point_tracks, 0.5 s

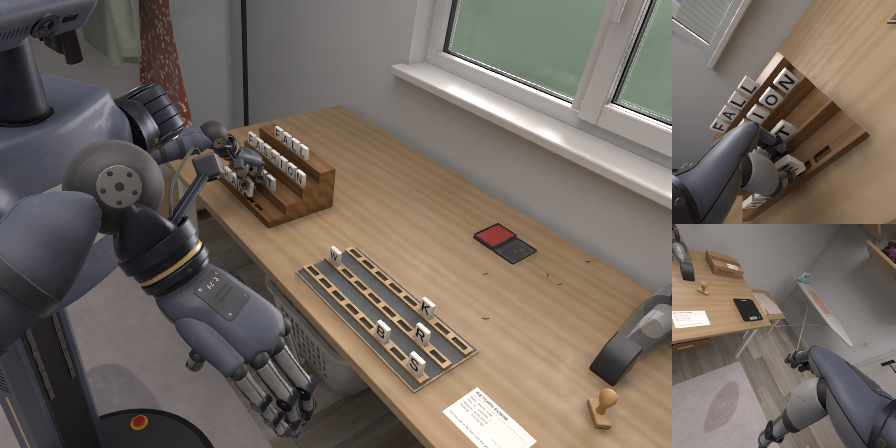R -84 151 508, -8 81 58, 93 27 -26, 96, tips 15 -12 123, 21 106 124, 4 106 125, -13 107 122, -28 104 102. L -249 -113 1524, -16 69 70, -80 32 -50, 7, tips 15 -35 125, 24 -57 126, 6 -57 125, -11 -43 56, -22 -42 51. Base. Camera 1646, 8 -81 -58
0: (244.7, 287.2, 0.439)
1: (195.4, 360.3, 0.523)
2: (303.0, 402.1, 0.493)
3: (0.015, -0.012, 0.123)
4: (0.021, 0.106, 0.124)
5: (0.004, 0.106, 0.125)
6: (-0.013, 0.107, 0.122)
7: (-0.028, 0.104, 0.102)
10: (250.3, 150.4, 1.440)
11: (243.9, 184.8, 1.517)
12: (252.2, 182.1, 1.531)
13: (0.015, -0.035, 0.125)
14: (0.024, -0.057, 0.126)
15: (0.006, -0.057, 0.125)
16: (-0.011, -0.043, 0.056)
17: (-0.022, -0.042, 0.051)
base: (0.000, 0.000, 0.000)

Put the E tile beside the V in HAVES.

0: (244.9, 287.2, 0.439)
1: (195.5, 360.3, 0.523)
2: (303.1, 402.1, 0.493)
10: (251.8, 154.7, 1.449)
11: (246.7, 188.2, 1.529)
12: (252.9, 186.1, 1.539)
13: (0.017, -0.050, 0.119)
14: (0.023, -0.049, 0.123)
15: (0.006, -0.050, 0.122)
16: (-0.010, -0.042, 0.056)
17: (-0.021, -0.042, 0.051)
